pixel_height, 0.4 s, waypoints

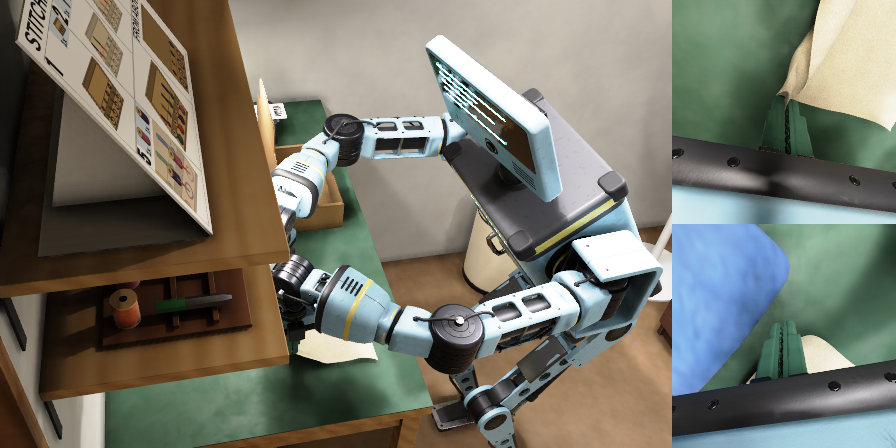R -86 1202 1121, -4 97 23, 48 -18 86, 2. L -35 1182 892, 0 100 1, 95 0 30, 2. Base. Camera 1255, 3 68 73, 100 -5 0

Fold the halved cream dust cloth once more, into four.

R272274040500500500498 L288350060500500501498
